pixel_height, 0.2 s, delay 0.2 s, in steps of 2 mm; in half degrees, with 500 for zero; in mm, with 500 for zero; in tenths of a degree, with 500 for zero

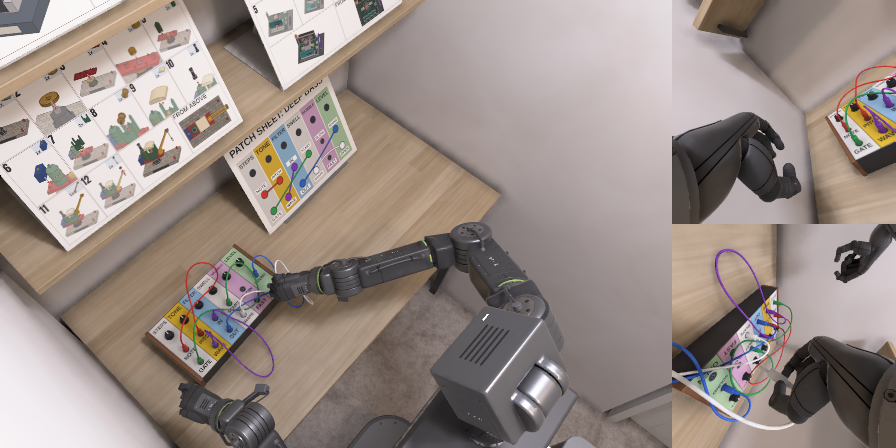R -78 1213 549, -55 56 62, -75 0 -66, 0, tips 17 29 90, 16 47 91, 5 38 52, -8 36 47, -18 35 43. L -229 1180 257, -30 94 15, 84 34 -41, 12, tips 14 -22 90, 14 -57 92, 5 -37 62, -8 -34 55, -18 -33 50. Base. Camera 2187, 5 86 51, 100 -6 0

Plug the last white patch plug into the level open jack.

R267272474517477518499t502518489i504483488m500500501r500499500l500499500 L196398503t499500500i500500500m500500500r500500500l500500500 B500500500
